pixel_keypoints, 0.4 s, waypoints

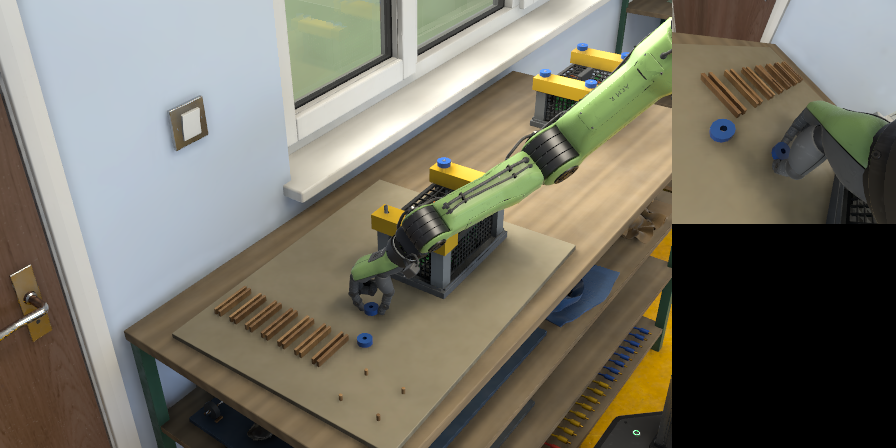R 70 162 1578, 6 83 55, -93 -15 33, 12, tips 15 28 124, 15 67 125, 7 44 69, -10 41 61. Base. Camera 1037, -6 -83 -55

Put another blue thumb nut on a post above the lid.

R532540495539616497530614494t501510497i501489497m500500496r500500497 B500500500
